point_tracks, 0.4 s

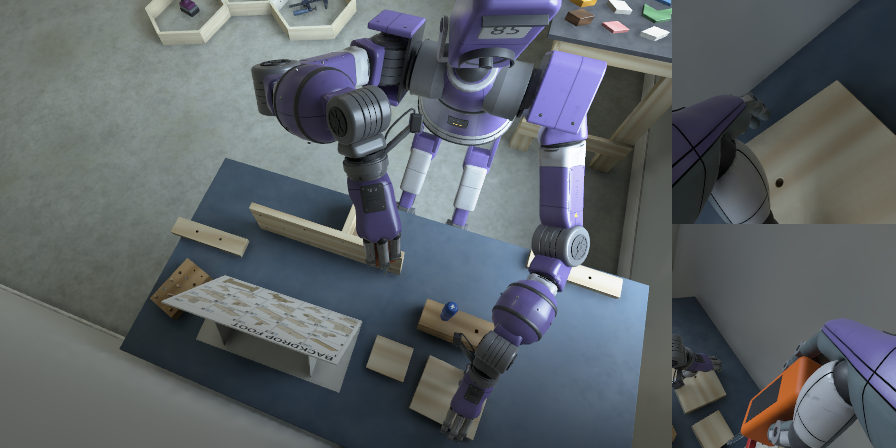R 83 25 723, 12 44 89, 13 88 -45, 35, tips 10 25 123, 20 74 125, 4 77 125, -13 76 122. L 299 434 1076, 8 41 91, 45 -83 33, 96, tips 15 36 106, 21 -130 107, 4 -130 108, -13 -131 105. Base. Camera 1194, -8 -41 -91
0: (383.0, 203.7, 0.616)
1: (381.8, 223.3, 0.735)
2: (387.7, 253.2, 0.710)
3: (0.010, 0.025, 0.123)
4: (0.020, 0.074, 0.125)
5: (0.004, 0.077, 0.125)
6: (-0.013, 0.076, 0.122)
10: (465.2, 396.2, 0.967)
11: (464.0, 376.1, 1.095)
12: (447.4, 421.4, 1.057)
13: (0.015, 0.036, 0.106)
14: (0.021, -0.130, 0.107)
15: (0.004, -0.130, 0.108)
16: (-0.013, -0.131, 0.105)
base: (0.000, 0.000, 0.000)

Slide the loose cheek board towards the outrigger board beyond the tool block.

0: (382.9, 203.0, 0.615)
1: (382.6, 226.9, 0.731)
2: (386.8, 248.4, 0.713)
3: (0.021, 0.074, 0.097)
4: (0.020, 0.044, 0.115)
5: (0.004, 0.058, 0.119)
6: (-0.013, 0.075, 0.122)
10: (464.5, 396.3, 0.977)
11: (463.4, 376.5, 1.106)
12: (447.0, 421.4, 1.067)
13: (0.015, 0.037, 0.106)
